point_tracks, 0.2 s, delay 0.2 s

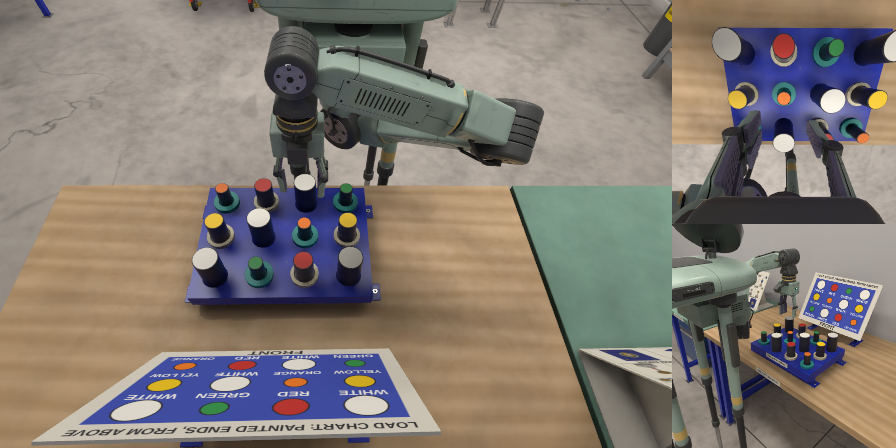R -65 -77 686, -3 55 83, -100 0 -4, 58. Base. Camera 770, 3 -54 -84
0: (297.2, 134.2, 0.585)
1: (321.4, 182.2, 0.687)
2: (280.1, 182.2, 0.684)
base: (0.000, 0.000, 0.000)

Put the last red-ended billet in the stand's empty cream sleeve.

done
